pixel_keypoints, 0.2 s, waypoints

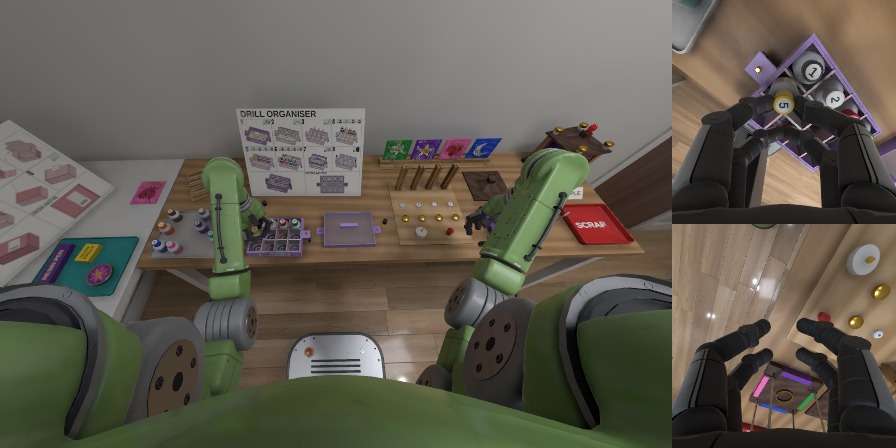R 418 31 647, 0 53 85, -50 -74 46, 26, tips 18 -21 146, 18 21 147, -18 21 147, -18 -21 147. L -246 28 706, 0 52 85, 70 -61 37, 15, tips 18 15 146, 18 -16 146, -18 -6 143, -18 6 143. Base. Camera 685, 0 -53 -85

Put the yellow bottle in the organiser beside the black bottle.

R669479500650526497635504503t500500501i500501500m500501500r500499500 L410481508425510503420516511t500488495i500517493m500507497r500494497 B500500500
